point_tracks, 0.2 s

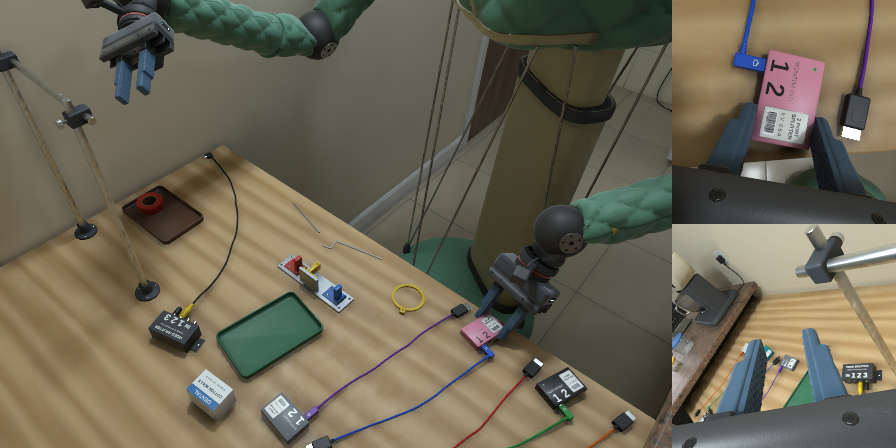R -311 -205 777, 10 88 -46, -91 28 32, 31. L 287 180 928, -42 81 42, -54 -59 60, 44. Camera 800, 0 -71 -70
0: (137.8, 33.6, 0.832)
1: (144.9, 83.2, 0.769)
2: (119.2, 95.1, 0.785)
10: (529.7, 271.2, 0.878)
11: (479.3, 309.5, 0.947)
12: (504.7, 334.2, 0.909)

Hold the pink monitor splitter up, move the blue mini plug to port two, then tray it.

0: (151.8, 53.7, 0.836)
1: (168.8, 105.8, 0.780)
2: (147.3, 119.0, 0.797)
10: (529.6, 271.0, 0.877)
11: (481.1, 311.1, 0.944)
12: (502.7, 332.1, 0.911)
